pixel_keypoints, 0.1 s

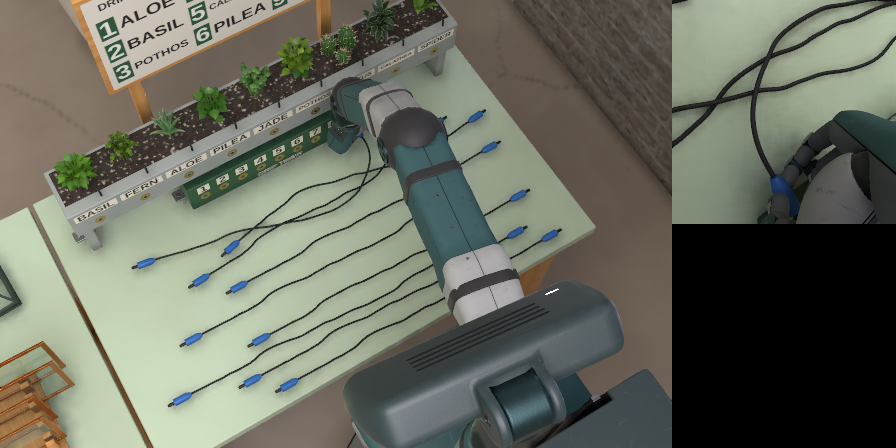R 46 -194 1911, 36 -26 90, -60 68 43, 2, tips 18 34 106, 19 57 107, 7 45 63. Base. Camera 1684, -1 -42 -91

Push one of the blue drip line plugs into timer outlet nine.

R501372500524352501518360499t502514492i503486490m500500500 B500500500
